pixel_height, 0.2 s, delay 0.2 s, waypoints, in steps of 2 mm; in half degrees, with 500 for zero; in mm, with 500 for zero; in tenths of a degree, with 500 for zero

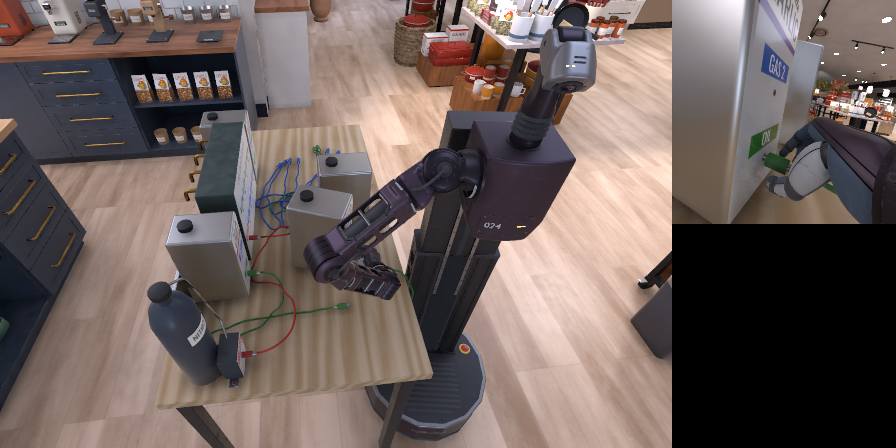R 57 921 753, -51 73 46, 21 -42 88, 16, tips 12 19 104, 13 59 105, 5 36 61, -9 35 53, -19 34 48. Base. Camera 1830, 0 71 70, 100 0 0

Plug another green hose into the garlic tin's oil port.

R357258455500500500499t500500500i500500500m501501501r500500501l501500502 B500499500
